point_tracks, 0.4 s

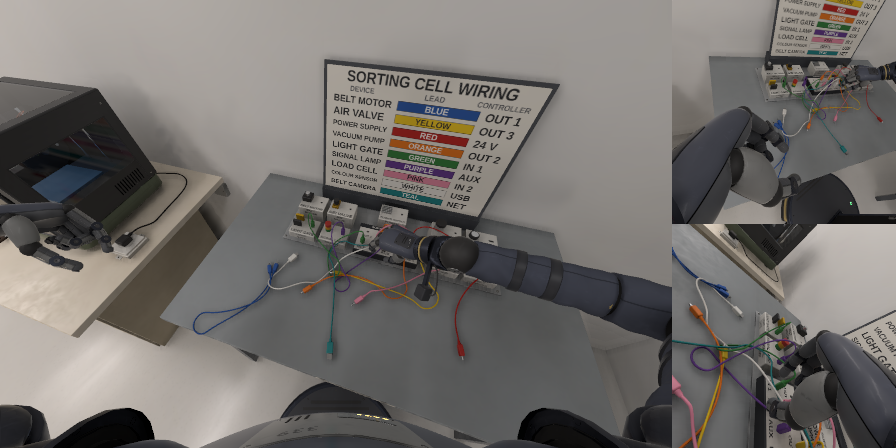R 121 84 657, -15 37 91, -80 -59 10, 16, tips 15 25 124, 15 68 125, 6 43 74, -10 40 66, -21 39 59. L -411 51 399, 64 73 24, -35 56 -75, 17, tips 15 -25 124, 15 -70 126, 6 -43 74, -10 -40 66, -21 -39 60. Base. Head 0 50. Camera 1497, 0 -64 -77
0: (396.3, 240.0, 0.547)
1: (384.7, 257.5, 0.655)
2: (373.9, 249.6, 0.659)
3: (0.015, 0.025, 0.124)
4: (0.015, 0.068, 0.125)
5: (0.006, 0.043, 0.074)
6: (-0.010, 0.040, 0.066)
7: (-0.021, 0.039, 0.059)
10: (19.1, 199.3, 0.370)
11: (75.2, 261.3, 0.386)
12: (100.2, 246.8, 0.413)
13: (0.015, -0.025, 0.124)
14: (0.015, -0.070, 0.126)
15: (0.006, -0.043, 0.074)
16: (-0.010, -0.040, 0.066)
17: (-0.021, -0.039, 0.060)
base: (0.000, 0.000, 0.000)
head: (0.000, 0.881)

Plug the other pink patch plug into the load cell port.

0: (399.0, 237.2, 0.573)
1: (382.0, 268.2, 0.652)
2: (372.4, 258.7, 0.663)
3: (0.015, 0.024, 0.124)
4: (0.015, 0.069, 0.125)
10: (19.5, 199.2, 0.371)
11: (75.6, 261.2, 0.386)
12: (100.4, 246.7, 0.414)
15: (0.006, -0.044, 0.074)
